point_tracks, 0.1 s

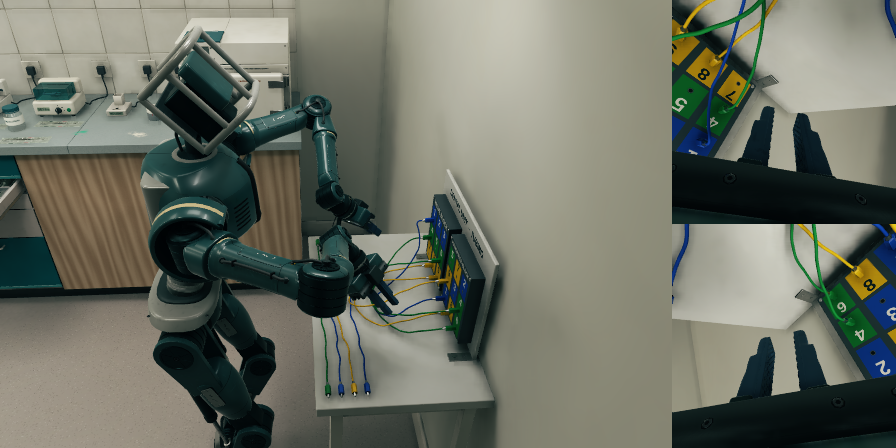R 129 195 1241, 62 74 24, 55 -64 54, 21. L 111 19 1529, 62 46 64, -61 -23 76, 21. Base. Camera 1016, 1 -83 -56
0: (358.1, 268.1, 1.212)
1: (384.4, 310.5, 1.230)
2: (392.9, 298.1, 1.252)
10: (348.2, 210.1, 1.453)
11: (367.9, 227.8, 1.545)
12: (377.2, 231.2, 1.513)
base: (0.000, 0.000, 0.000)

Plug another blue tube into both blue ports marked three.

0: (354.7, 273.2, 1.200)
1: (377.0, 319.8, 1.207)
2: (388.0, 308.7, 1.228)
10: (343.9, 205.4, 1.461)
11: (359.5, 221.1, 1.563)
12: (370.1, 224.0, 1.537)
